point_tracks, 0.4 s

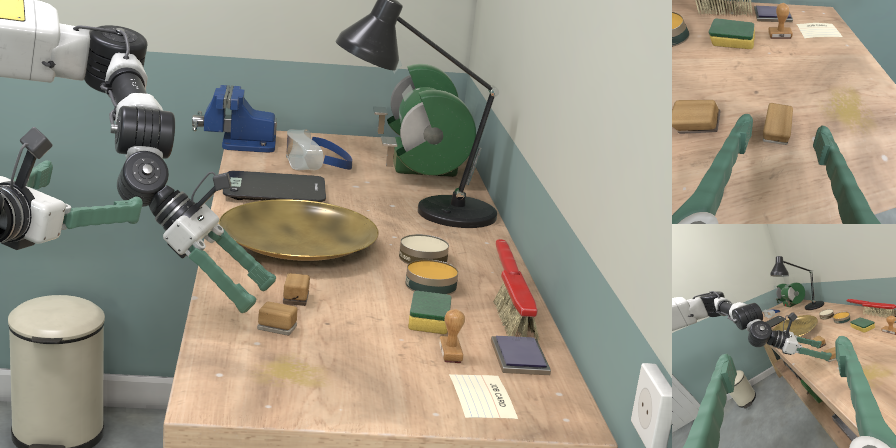R -319 -41 1413, 36 -17 92, 89 35 -29, 124. L -130 105 1751, 71 70 2, -28 31 -91, 78. Camera 771, 8 -94 -34
0: (28.6, 205.8, 1.303)
1: (40.9, 172.6, 1.434)
2: (133.6, 210.7, 1.392)
10: (199.4, 235.6, 1.749)
11: (242.1, 300.4, 1.707)
12: (263.6, 277.7, 1.796)

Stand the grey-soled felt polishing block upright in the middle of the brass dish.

0: (29.0, 206.1, 1.303)
1: (41.2, 172.8, 1.434)
2: (134.0, 210.9, 1.392)
10: (223.6, 258.7, 1.758)
11: (266.6, 323.6, 1.715)
12: (287.1, 300.0, 1.804)
